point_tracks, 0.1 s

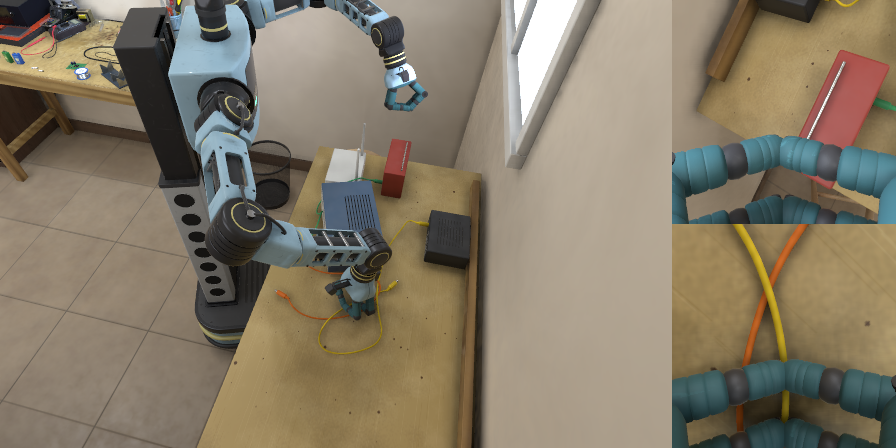R 33 206 1067, -20 70 69, -49 -68 55, 0, tips 19 -4 108, 19 5 108, -19 6 108, -19 -6 108. L 207 -315 1217, 33 85 41, -94 33 7, 0, tips 19 3 108, 19 -6 109, -19 -5 107, -19 4 107. Base. Camera 946, 2 -64 -77
0: (359.9, 276.3, 0.985)
1: (350.5, 309.2, 1.062)
2: (346.4, 302.9, 1.073)
3: (0.019, -0.004, 0.108)
4: (0.019, 0.005, 0.108)
5: (-0.019, 0.006, 0.108)
6: (-0.019, -0.006, 0.108)
10: (396.6, 69.7, 1.168)
11: (404.7, 113.2, 1.218)
12: (411.4, 110.7, 1.217)
13: (0.019, 0.003, 0.108)
14: (0.019, -0.006, 0.109)
15: (-0.019, -0.005, 0.107)
16: (-0.019, 0.004, 0.107)
base: (0.000, 0.000, 0.000)

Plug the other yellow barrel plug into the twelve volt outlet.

0: (359.9, 275.8, 0.983)
1: (350.5, 308.9, 1.060)
2: (346.3, 302.5, 1.071)
3: (0.019, 0.007, 0.098)
4: (0.019, -0.012, 0.092)
5: (-0.019, -0.010, 0.093)
6: (-0.019, 0.010, 0.093)
10: (396.6, 69.7, 1.168)
11: (404.7, 113.2, 1.218)
12: (411.5, 110.7, 1.217)
13: (0.019, -0.008, 0.098)
14: (0.019, 0.012, 0.092)
15: (-0.019, 0.010, 0.093)
16: (-0.019, -0.011, 0.093)
